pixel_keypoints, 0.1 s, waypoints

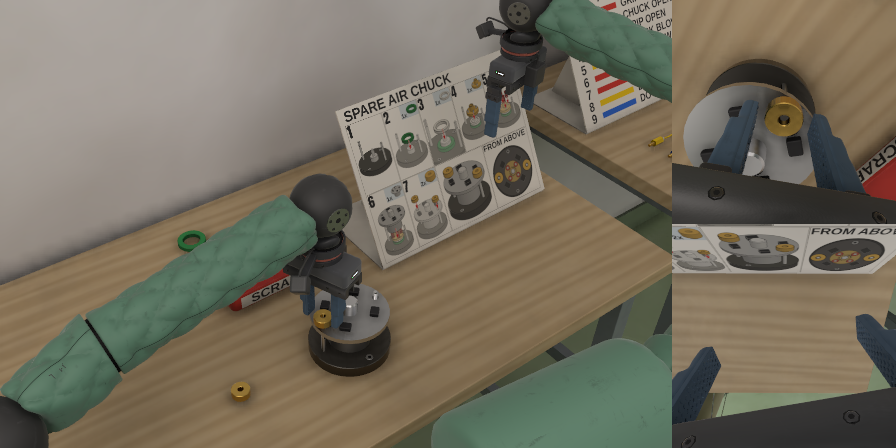R 308 -192 1398, 1 77 63, 67 -48 58, 110. L -20 136 1218, 1 78 63, -84 -34 42, 42. Camera 986, -1 -77 -64

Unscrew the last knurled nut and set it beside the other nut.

R681246500651360500690316500 L485546502470621502503644502
